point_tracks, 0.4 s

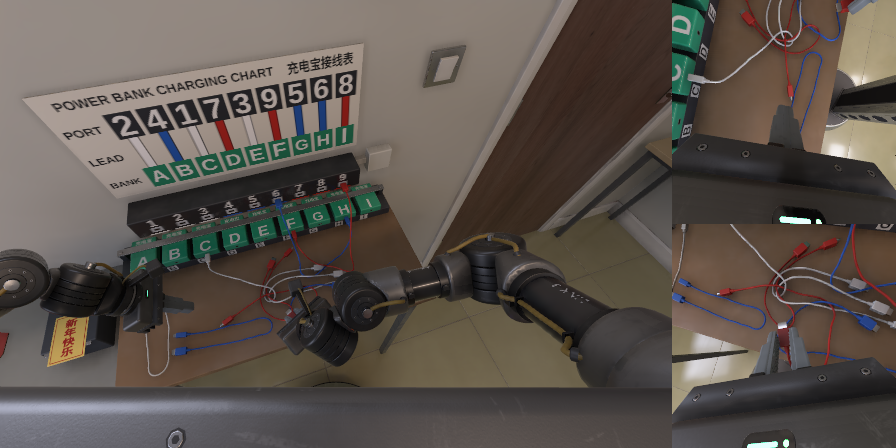R -96 212 688, -41 12 91, 71 -58 40, 16. L -329 184 666, 47 36 81, 31 79 -53, 0. Base. Head 0 56. Camera 771, 0 -56 -83
0: (310.6, 325.6, 0.580)
1: (287.0, 321.4, 0.681)
2: (299.0, 310.4, 0.695)
10: (130.6, 297.4, 0.569)
11: (185.9, 310.5, 0.661)
12: (185.5, 302.0, 0.671)
base: (0.000, 0.000, 0.000)
head: (0.002, 0.978)

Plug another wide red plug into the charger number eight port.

0: (354.0, 306.8, 0.551)
1: (326.7, 301.7, 0.658)
2: (333.6, 295.8, 0.665)
10: (185.2, 288.9, 0.606)
11: (228.3, 303.5, 0.700)
12: (227.2, 295.6, 0.710)
